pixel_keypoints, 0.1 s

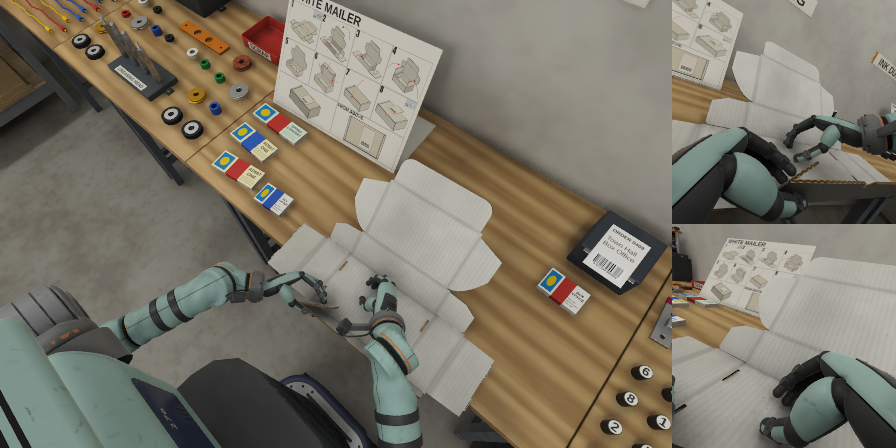R 67 143 838, -37 6 93, 52 -81 26, 23, tips 12 21 105, 18 57 106, 3 57 105. L -39 166 817, 75 66 -3, -64 70 -32, 19, tips 12 -22 105, 18 -53 106, 4 -55 106. Base. Camera 1678, -8 -47 -88

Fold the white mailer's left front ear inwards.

R559611513524617509536588512t501499500i500500500m497502502 L444564497483631499491614495t502488496i500507497m500502498 B500500500
